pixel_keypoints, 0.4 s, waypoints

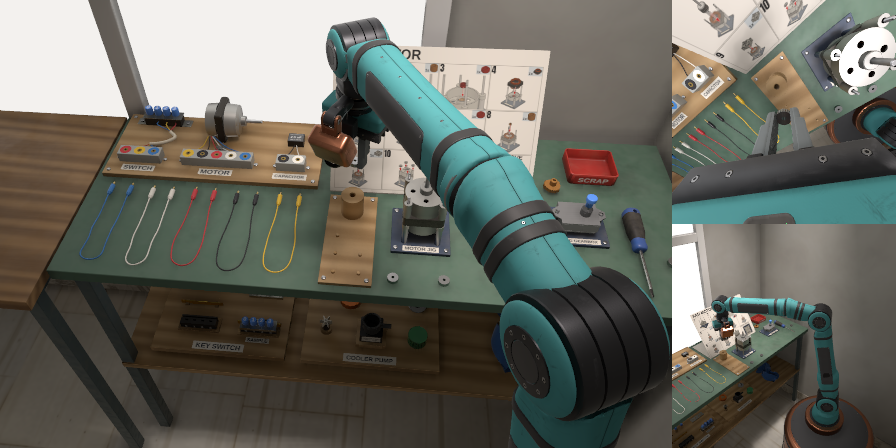R 35 -120 1055, 0 67 74, 87 36 -33, 19. Camera 882, -1 -67 -75

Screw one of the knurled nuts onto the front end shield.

R575325510564403504574405514
